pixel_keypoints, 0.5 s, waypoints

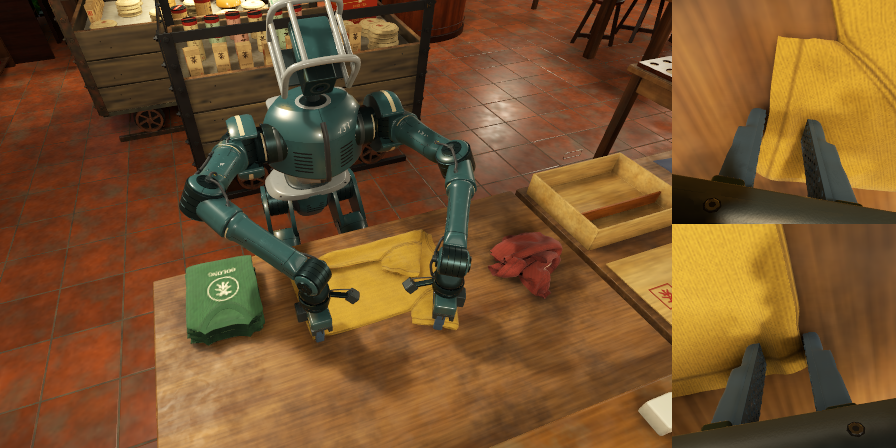R -44 255 1013, 1 70 71, 30 68 -67, 30. L 250 231 1030, 2 73 68, 20 -67 71, 29. Base. Camera 1691, -2 -73 -68

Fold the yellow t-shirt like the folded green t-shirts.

R478613505478646500483665508 L608592505601629500600648508
